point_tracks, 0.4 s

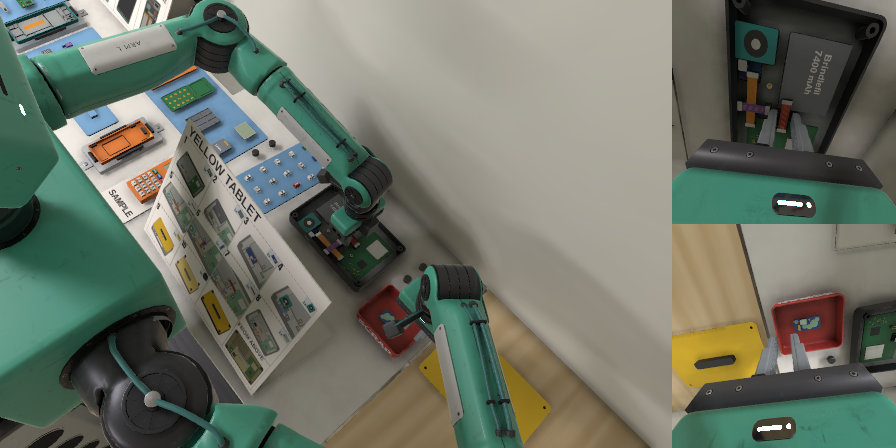R 148 198 908, -12 49 86, -66 -69 30, 20. L 32 27 1053, -12 49 86, 74 -54 40, 21. Base. Camera 948, 11 -48 -87
0: (432.7, 306.7, 0.805)
1: (421.2, 336.3, 0.902)
2: (406.3, 320.2, 0.914)
10: (358.6, 206.7, 0.950)
11: (356.5, 230.0, 1.062)
12: (342.9, 240.3, 1.045)
base: (0.000, 0.000, 0.000)

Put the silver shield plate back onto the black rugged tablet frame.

0: (432.7, 306.7, 0.805)
1: (421.2, 336.3, 0.903)
2: (406.3, 320.2, 0.914)
10: (359.4, 203.8, 0.940)
11: (358.1, 227.0, 1.053)
12: (342.7, 238.6, 1.035)
